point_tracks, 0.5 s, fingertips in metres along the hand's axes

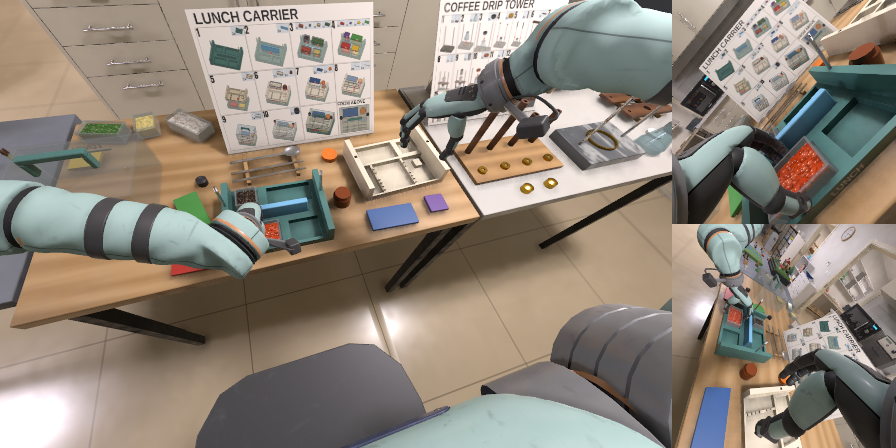R 153 -132 431, -6 50 86, -90 -41 17, 56, tips 12 5 105, 18 73 106, 3 73 105. L -161 16 524, -8 43 90, 25 88 -40, 50, tips 12 -6 104, 18 -68 106, 3 -68 106. Base. Camera 508, 6 -50 -86
0: (457.4, 76.2, 0.327)
1: (445.0, 154.3, 0.424)
2: (403.0, 138.7, 0.437)
3 thumb: (0.012, 0.005, 0.105)
4 index: (0.018, 0.073, 0.106)
5 middle: (0.003, 0.073, 0.105)
10: (244.3, 201.2, 0.417)
11: (260.5, 245.8, 0.510)
12: (256.3, 216.1, 0.538)
13 thumb: (0.012, -0.006, 0.104)
14 index: (0.018, -0.068, 0.106)
15 middle: (0.003, -0.068, 0.106)
base: (0.000, 0.000, 0.000)

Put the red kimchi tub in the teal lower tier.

0: (457.5, 76.2, 0.327)
1: (445.1, 154.4, 0.424)
2: (403.2, 138.8, 0.437)
4 index: (0.017, 0.073, 0.106)
10: (244.5, 202.3, 0.416)
11: (260.9, 248.5, 0.508)
12: (256.3, 215.6, 0.539)
13 thumb: (0.012, -0.002, 0.104)
14 index: (0.018, -0.072, 0.106)
15 middle: (0.003, -0.072, 0.106)
